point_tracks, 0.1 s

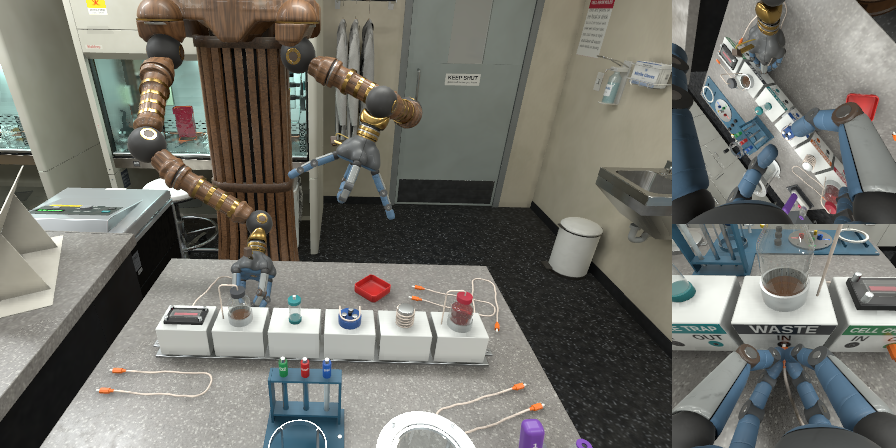R -247 253 1145, -2 90 -43, -71 29 64, 5, tips 0 -9 178, 10 2 178, 0 16 180, -15 1 180. L 10 -63 1098, -39 91 15, -2 -18 98, 34, tips 0 27 163, 145 0 158, -1 -27 163, -146 0 157. Base. Camera 812, 2 -88 -47
0: (252.7, 271.5, 1.196)
1: (250.6, 311.1, 1.137)
2: (245.5, 312.4, 1.153)
3: (0.000, -0.009, 0.178)
4: (0.010, 0.002, 0.178)
5: (0.000, 0.016, 0.180)
6: (-0.015, 0.001, 0.180)
10: (356.2, 158.8, 1.079)
11: (338.5, 198.7, 1.125)
12: (339.1, 201.1, 1.071)
13: (0.000, 0.027, 0.163)
14: (0.145, 0.000, 0.158)
15: (-0.001, -0.027, 0.163)
16: (-0.146, 0.000, 0.157)
base: (0.000, 0.000, 0.000)

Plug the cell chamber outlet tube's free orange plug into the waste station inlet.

0: (250.0, 275.0, 1.179)
1: (246.6, 315.2, 1.119)
2: (242.6, 316.3, 1.131)
3: (0.000, -0.007, 0.176)
4: (0.003, 0.000, 0.174)
5: (0.000, 0.004, 0.175)
6: (-0.004, 0.000, 0.174)
10: (356.2, 159.1, 1.079)
11: (338.4, 199.0, 1.124)
12: (339.1, 201.4, 1.070)
13: (0.000, 0.027, 0.162)
16: (-0.145, 0.000, 0.158)
